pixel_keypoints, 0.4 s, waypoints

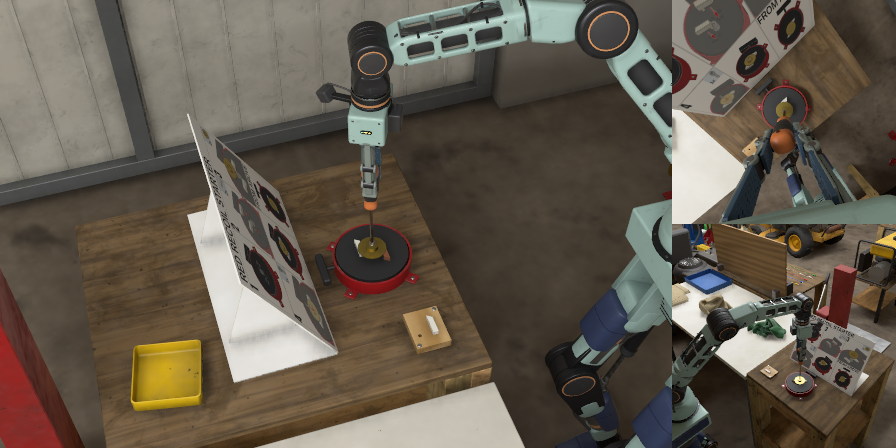R 63 -80 1675, 4 67 75, 19 -74 65, 32. Base. Camera 1434, -4 -67 -75

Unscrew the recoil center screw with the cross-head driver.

R533349496529436499539413493 B500500500
